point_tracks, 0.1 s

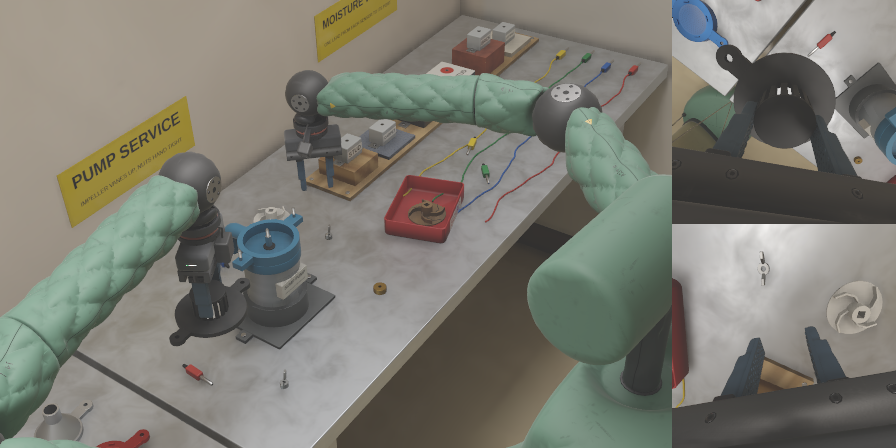R -40 -87 1948, 7 80 60, -99 12 -4, 44. L -192 109 1440, 6 80 60, 11 -60 79, 55. Camera 1199, -6 -80 -60
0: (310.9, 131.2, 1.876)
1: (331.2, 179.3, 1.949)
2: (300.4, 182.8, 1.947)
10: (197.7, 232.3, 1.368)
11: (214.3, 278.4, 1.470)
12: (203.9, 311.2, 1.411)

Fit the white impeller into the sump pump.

0: (284.5, 135.0, 1.883)
1: (305.6, 183.7, 1.954)
2: (274.9, 184.9, 1.957)
10: (197.3, 232.3, 1.368)
11: (213.4, 280.4, 1.466)
12: (204.3, 309.0, 1.414)
